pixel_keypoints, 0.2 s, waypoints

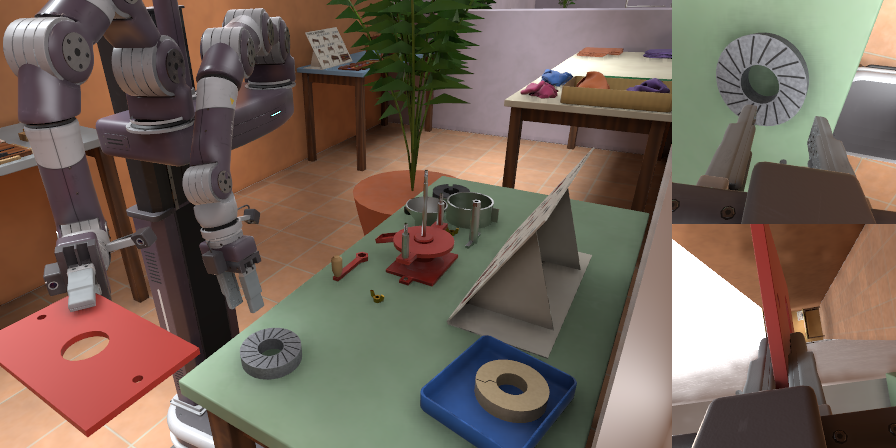R -304 102 597, 42 38 -82, 4 90 43, 12. L -164 140 888, 22 92 32, -80 -3 60, 45. Base. Camera 622, -4 -89 -44

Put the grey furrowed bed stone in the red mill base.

R250560501247613504252634495 L393536510400621510423629508 B500500500
